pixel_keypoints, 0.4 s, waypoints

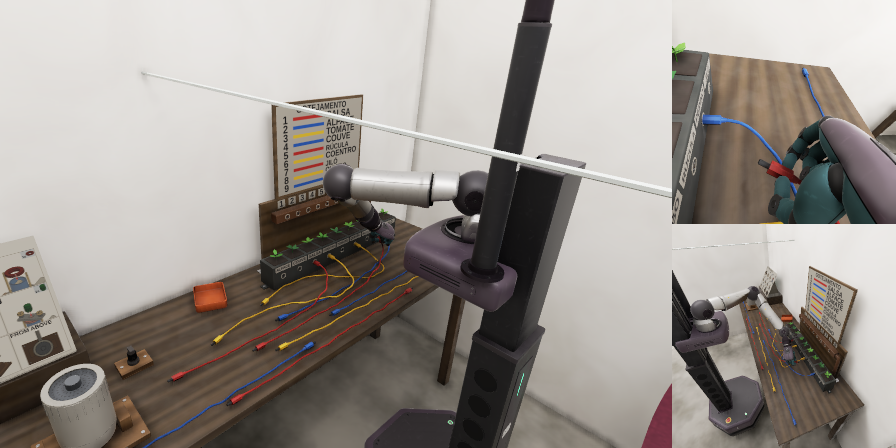R 176 75 1626, -13 68 72, 96 -9 26, 1, tips 18 36 106, 18 58 108, 7 45 63, -10 42 56, -22 42 51. Base. Camera 834, 3 -90 -43

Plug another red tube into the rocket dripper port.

R551499544539529539541528539t503522486i505478485m500500500r499500500l500500500 B500500500
